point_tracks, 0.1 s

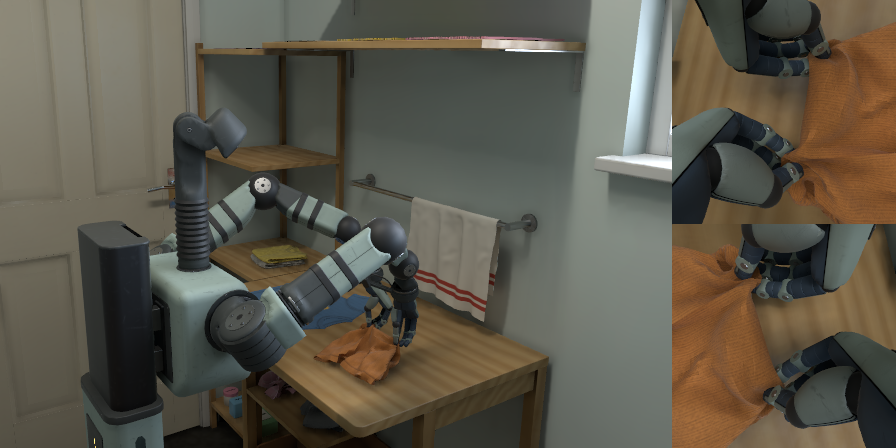R 146 281 1564, -20 97 -14, 38 21 90, 0, tips 15 40 102, 19 51 107, 2 42 104, -11 40 102. L 84 255 1645, -43 89 18, -90 -40 -17, 0, tips 14 -40 101, 18 -51 105, 2 -47 104, -10 -44 102. Base. Camera 726, 1 -97 -25
0: (405.0, 291.0, 1.581)
1: (394.7, 340.2, 1.555)
2: (397.1, 340.6, 1.573)
3: (0.015, 0.040, 0.102)
4: (0.019, 0.051, 0.107)
5: (0.002, 0.042, 0.104)
6: (-0.011, 0.040, 0.102)
10: (389.5, 282.9, 1.623)
11: (364.9, 322.8, 1.643)
12: (372.0, 325.8, 1.647)
13: (0.014, -0.040, 0.101)
14: (0.018, -0.051, 0.105)
15: (0.002, -0.047, 0.104)
16: (-0.010, -0.044, 0.102)
base: (0.000, 0.000, 0.000)

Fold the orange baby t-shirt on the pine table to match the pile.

0: (406.6, 293.7, 1.589)
1: (397.2, 342.8, 1.561)
2: (399.8, 343.2, 1.579)
3: (0.019, 0.070, 0.081)
4: (0.015, 0.023, 0.093)
5: (0.004, 0.034, 0.099)
10: (392.9, 286.3, 1.628)
11: (367.7, 325.5, 1.650)
12: (374.6, 328.4, 1.654)
13: (0.018, -0.067, 0.082)
14: (0.016, -0.028, 0.094)
15: (0.004, -0.039, 0.099)
